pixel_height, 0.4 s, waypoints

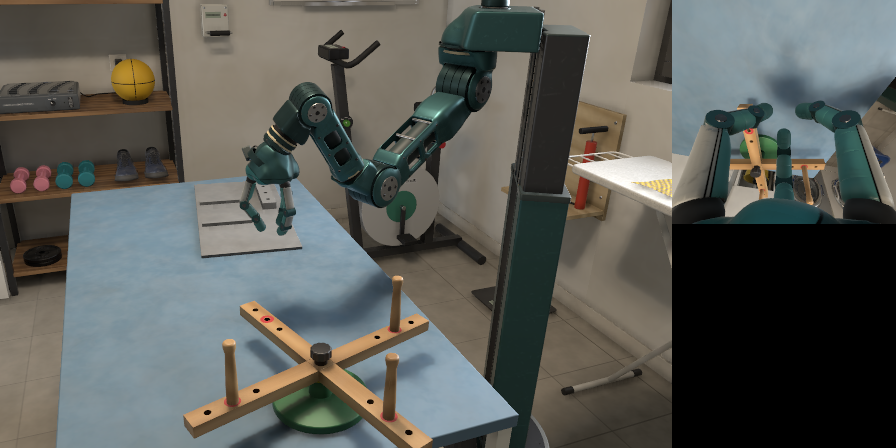R -112 472 1089, 0 100 0, 99 0 13, 32, tips 0 -24 153, 21 12 152, -21 12 153. Base. Camera 673, 1 40 92, 100 -2 0

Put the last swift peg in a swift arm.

R250198198500524500499i500500500m500500500 B500500500
